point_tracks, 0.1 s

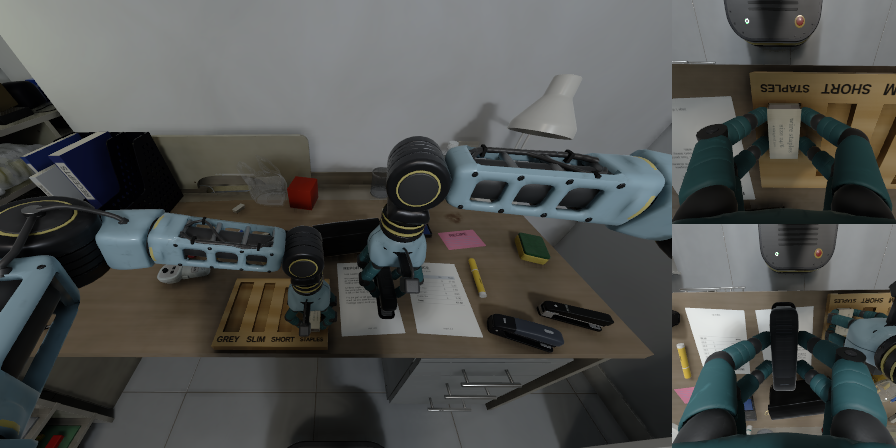R 90 105 412, -1 74 67, -100 -1 0, 21, tips 18 -18 131, 19 19 131, -19 20 131, -19 -19 131. L -53 213 523, 1 75 66, -100 0 1, 29, tips 19 22 131, 19 -22 130, -19 -22 131, -19 23 130. Base. Head 0 42. Camera 543, 0 -74 -67
0: (397.8, 234.2, 0.331)
1: (396.2, 281.4, 0.412)
2: (373.5, 281.1, 0.412)
3: (0.018, -0.018, 0.131)
4: (0.019, 0.019, 0.131)
5: (-0.019, 0.020, 0.131)
6: (-0.019, -0.019, 0.131)
10: (307.5, 286.0, 0.443)
11: (301.4, 315.9, 0.523)
12: (322.5, 315.9, 0.522)
13: (0.019, 0.022, 0.131)
14: (0.019, -0.022, 0.130)
15: (-0.019, -0.022, 0.131)
16: (-0.019, 0.023, 0.130)
base: (0.000, 0.000, 0.000)
head: (0.001, 0.732)

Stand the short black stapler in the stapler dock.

0: (397.9, 234.1, 0.331)
1: (392.2, 281.3, 0.412)
2: (377.6, 281.1, 0.412)
3: (0.018, -0.007, 0.127)
4: (0.019, 0.001, 0.124)
5: (-0.019, 0.002, 0.124)
6: (-0.019, -0.003, 0.125)
10: (307.5, 285.9, 0.444)
11: (301.8, 315.8, 0.523)
12: (322.1, 315.8, 0.523)
14: (0.019, -0.022, 0.131)
16: (-0.019, 0.022, 0.130)
head: (0.002, 0.732)
